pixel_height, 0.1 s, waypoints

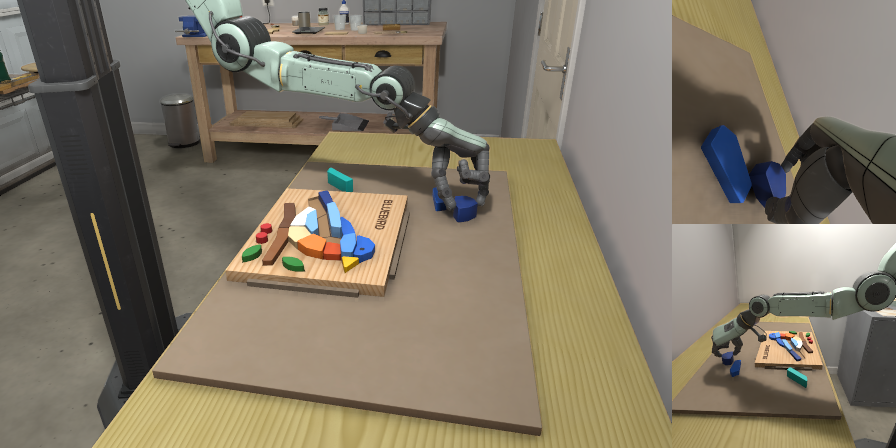R 241 455 946, 10 89 -44, 99 -3 15, 24, tips 20 25 148, 20 85 150, 8 53 82, -13 49 73. Base. Camera 509, -2 47 88, 100 4 0

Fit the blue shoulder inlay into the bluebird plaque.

R465198054500500500486t501511498i501491498m500500497r500500499 B500500500
